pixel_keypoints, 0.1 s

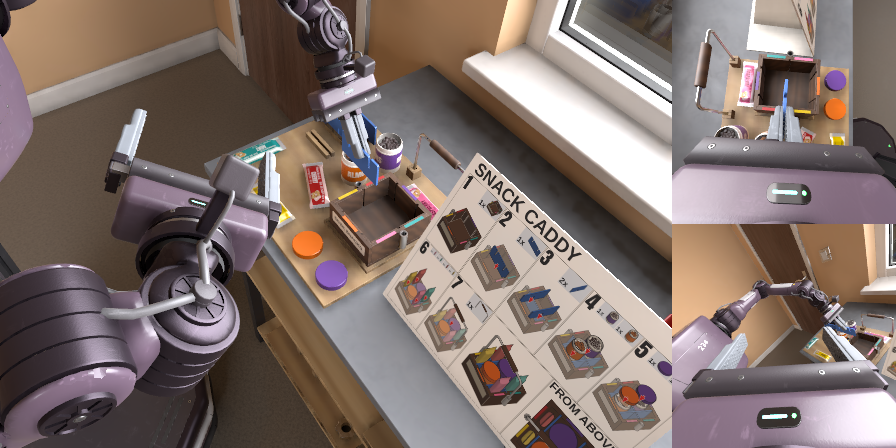R -120 -70 547, -7 -67 74, 90 27 33, 110. L 43 -129 1048, 31 88 35, -84 43 -34, 3. Base. Camera 894, 0 -62 -79

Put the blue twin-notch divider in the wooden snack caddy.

R353520500295349500435417499 L515322482532424483540419482 B500500500
